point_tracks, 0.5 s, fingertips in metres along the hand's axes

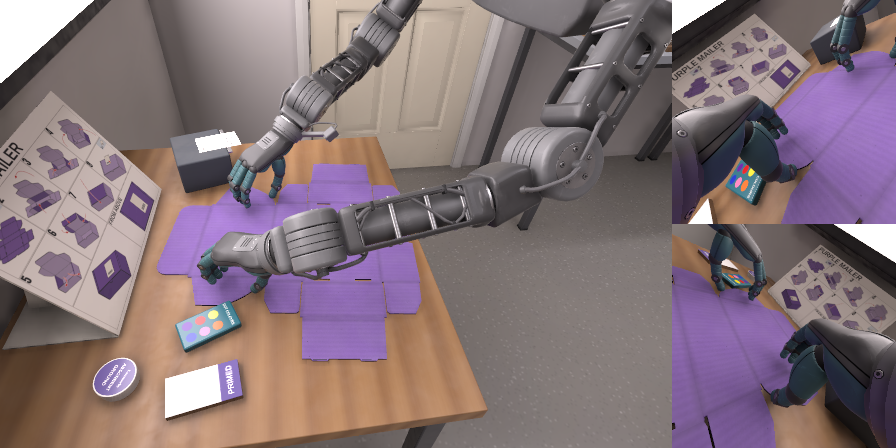R -159 -56 810, -20 80 56, -73 26 -63, 52, tips 11 14 124, 21 80 125, 4 80 125, -12 81 122. L -164 90 658, -25 64 73, 89 44 -8, 50, tips 12 -15 123, 21 -80 126, 4 -80 125, -12 -81 122. Base. Camera 1275, 2 -72 -69
0: (264.8, 143.5, 0.743)
1: (273.3, 192.5, 0.833)
2: (244.0, 199.8, 0.788)
3 thumb: (0.011, 0.014, 0.124)
4 index: (0.021, 0.080, 0.125)
5 middle: (0.004, 0.080, 0.125)
6 ring: (-0.012, 0.081, 0.122)
10: (244.2, 232.2, 0.570)
11: (256.6, 285.4, 0.655)
12: (220.5, 266.8, 0.660)
13 thumb: (0.012, -0.015, 0.123)
14 index: (0.021, -0.080, 0.126)
15 middle: (0.004, -0.080, 0.125)
16 ring: (-0.012, -0.081, 0.122)
base: (0.000, 0.000, 0.000)

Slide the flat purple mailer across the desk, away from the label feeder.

0: (267.1, 145.8, 0.748)
1: (275.5, 194.5, 0.838)
2: (246.2, 201.8, 0.793)
3 thumb: (0.020, 0.014, 0.125)
4 index: (0.021, 0.081, 0.125)
10: (247.6, 234.0, 0.577)
11: (260.9, 286.5, 0.662)
12: (222.7, 266.9, 0.668)
13 thumb: (0.021, -0.010, 0.125)
15 middle: (0.004, -0.081, 0.125)
base: (-0.046, 0.010, 0.000)
